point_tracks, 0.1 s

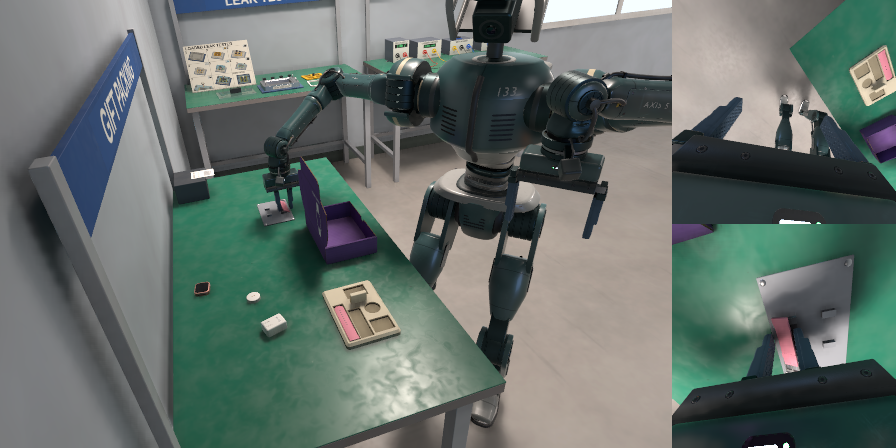R -170 -60 1448, 6 84 54, -94 23 -25, 28. L 354 -5 728, 6 85 53, -84 -24 48, 110. Base. Camera 718, -6 -85 -53
0: (279.3, 172.5, 1.384)
1: (291.0, 203.4, 1.454)
2: (277.1, 206.5, 1.442)
10: (561.9, 153.1, 0.665)
11: (506.4, 211.0, 0.759)
12: (590.0, 229.6, 0.696)
base: (0.000, 0.000, 0.000)

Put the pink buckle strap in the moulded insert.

0: (279.5, 172.7, 1.385)
1: (290.6, 203.8, 1.454)
2: (277.6, 206.7, 1.443)
10: (561.6, 153.1, 0.665)
11: (506.2, 210.9, 0.759)
12: (589.8, 229.5, 0.696)
